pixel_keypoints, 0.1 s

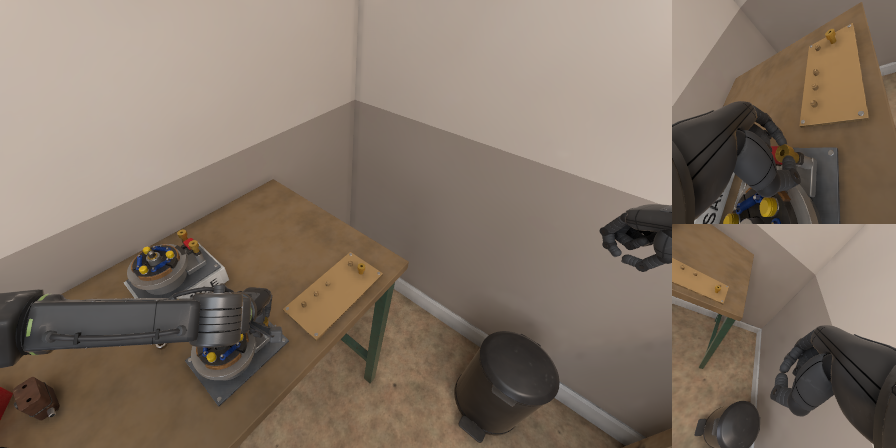R 415 51 456, 0 73 68, -34 -64 69, 0, tips 15 32 90, 16 47 92, 5 37 62, -8 34 55, -18 33 50. L -143 196 626, 0 74 68, -11 67 -73, 8, tips 14 -24 91, 15 -51 92, 6 -37 53, -8 -35 47, -18 -35 43. Base. Camera 641, 0 -73 -68

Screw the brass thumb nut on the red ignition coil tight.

R841453502786558501774544501t500500500i500500500m500500500l500500500 L416590503425650508429637498t504480488i504518487m500500500r500501501l500500500 B500500500
